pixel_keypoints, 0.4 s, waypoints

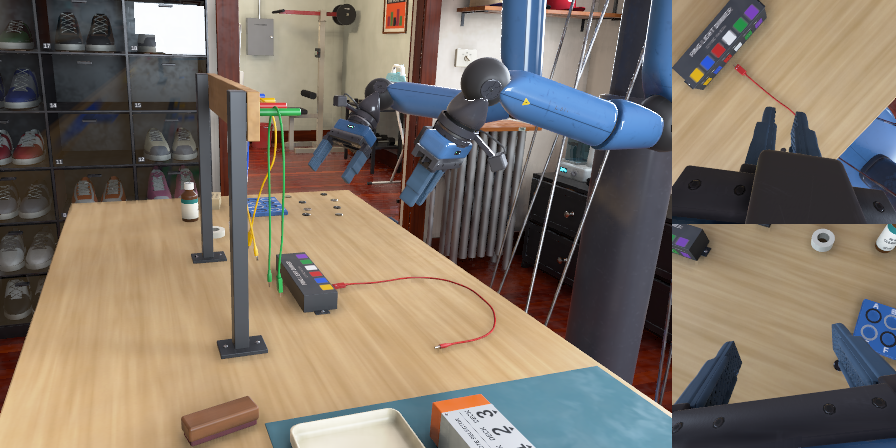R -12 -124 1357, -53 82 -20, -74 -32 60, 94. L 134 -48 1022, -44 77 45, 61 -11 78, 19. Base. Camera 407, 3 -96 -29

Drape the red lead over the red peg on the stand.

R521357500 L669473505636548512627558507 B500500500
